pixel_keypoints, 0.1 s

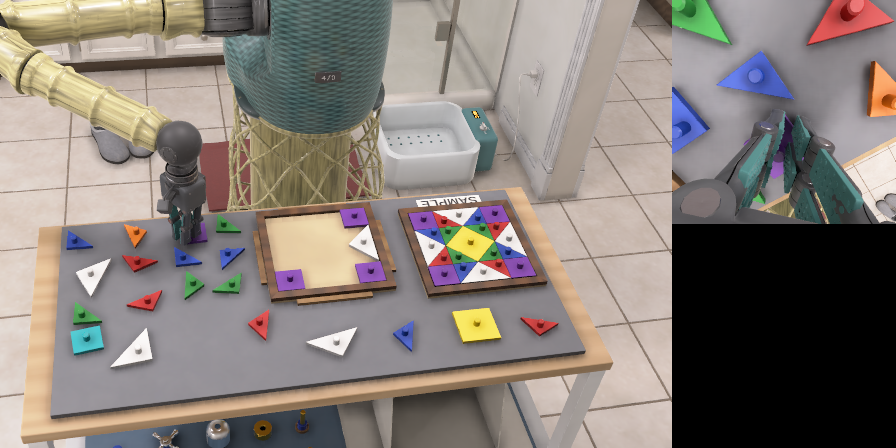R -314 13 1777, -6 73 68, -77 -47 43, 12. Base. Camera 2124, 6 -73 -68

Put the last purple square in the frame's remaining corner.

R350430490357498492351492489 B500500500
